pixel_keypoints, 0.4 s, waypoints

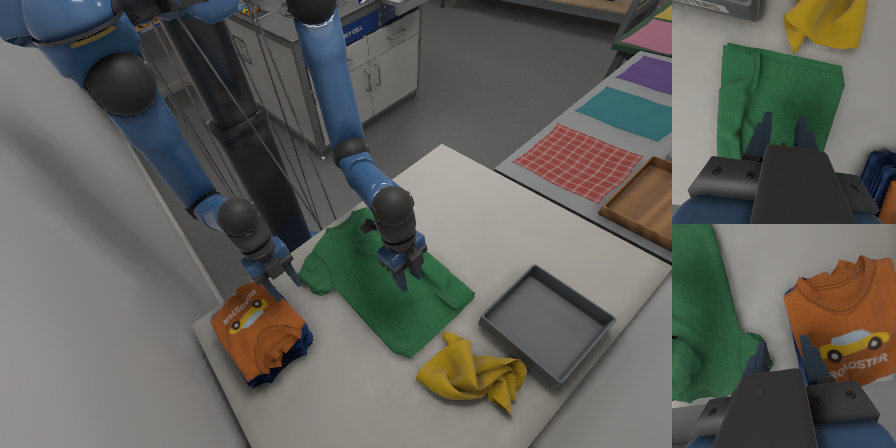R -118 149 762, 32 73 60, -78 57 -28, 46. L 166 125 747, 28 71 65, -78 56 -28, 34. Base. Camera 796, -16 -61 -78

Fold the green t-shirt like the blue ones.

R435528538465566538447588542 L558590450558645465574620463 B500500500
